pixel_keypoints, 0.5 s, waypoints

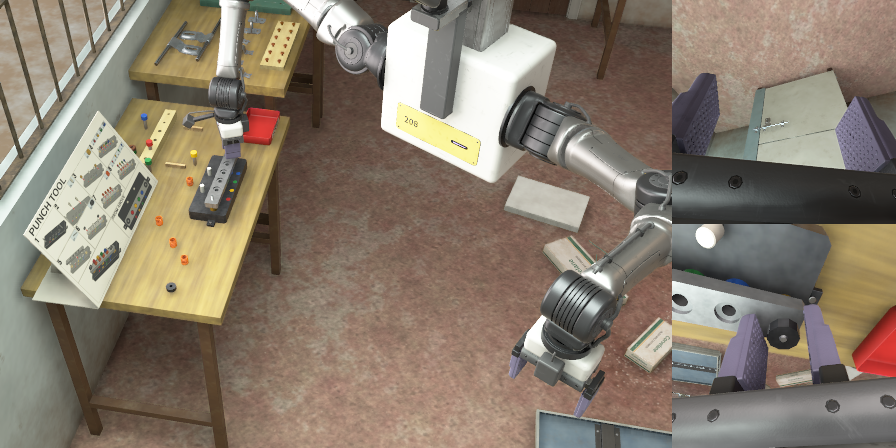R -270 -194 2134, -2 72 70, -28 -67 68, 32. L 310 230 1194, -2 72 70, 78 45 -44, 94. Base. Camera 1428, 2 -72 -70

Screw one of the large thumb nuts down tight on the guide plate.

R392330500404389507385384493 L730659501 B500500500
